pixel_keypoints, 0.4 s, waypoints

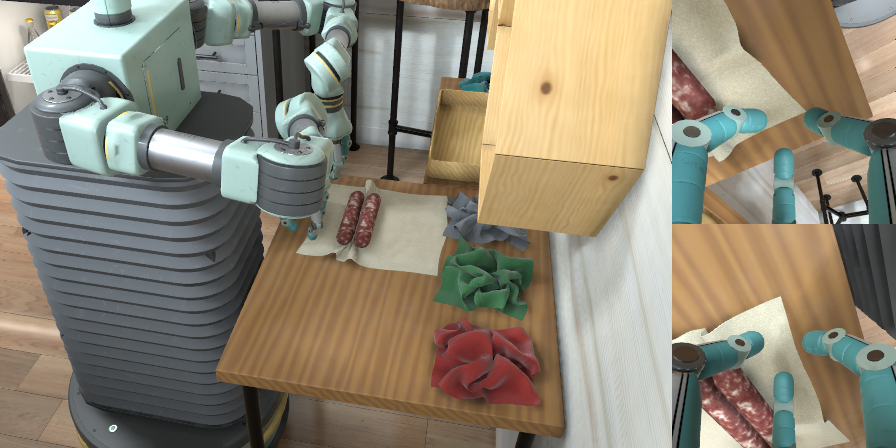R -57 3 1299, 1 79 61, -39 -56 73, 36, tips 0 -27 146, 22 13 146, -22 12 146. L -12 -122 1447, 2 80 60, -98 -10 17, 34, tips 0 27 145, 21 -12 145, -22 -13 145. Base. Camera 846, 0 -79 -62

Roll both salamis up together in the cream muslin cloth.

R467434505473522503464495507t500500500i502501500m498501501 L489357503476426504503431504t500500501i500500500m501500500 B500500500
